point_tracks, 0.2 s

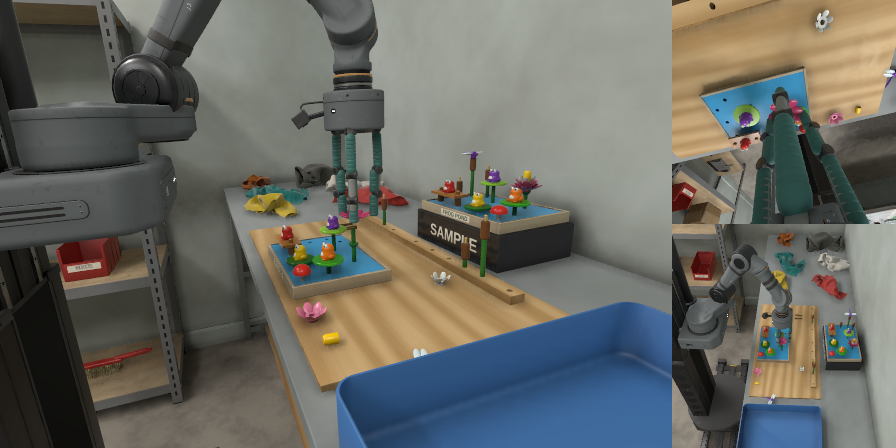R 37 -24 661, 4 96 26, 75 14 -65, 49. Base. Camera 279, -5 -96 -26
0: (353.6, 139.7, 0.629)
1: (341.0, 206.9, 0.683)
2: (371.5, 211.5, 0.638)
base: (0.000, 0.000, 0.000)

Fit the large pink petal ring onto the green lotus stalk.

0: (352.4, 145.2, 0.638)
1: (340.7, 211.4, 0.690)
2: (369.3, 215.7, 0.649)
